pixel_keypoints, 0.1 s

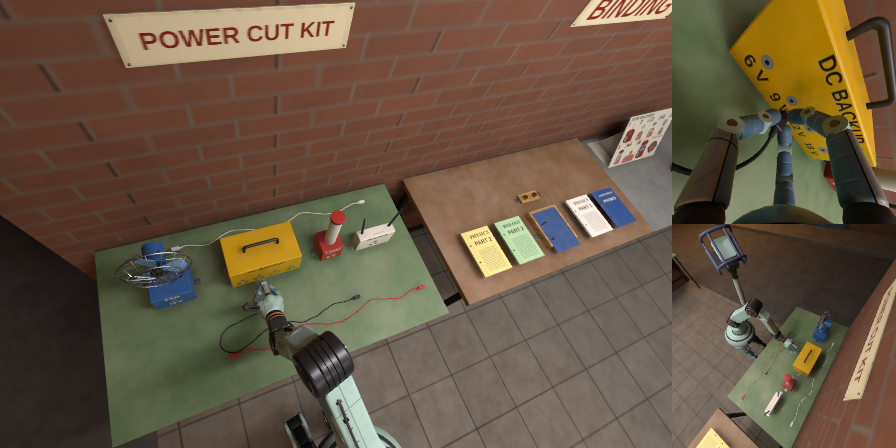R -262 223 1204, -41 -51 75, 79 -61 1, 11, tips 0 -13 146, 11 7 145, -11 8 145. Base. Camera 1256, 17 -46 -87

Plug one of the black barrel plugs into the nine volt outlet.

R434625501424592501428587501t499518490i500500500m517478483 B500500500
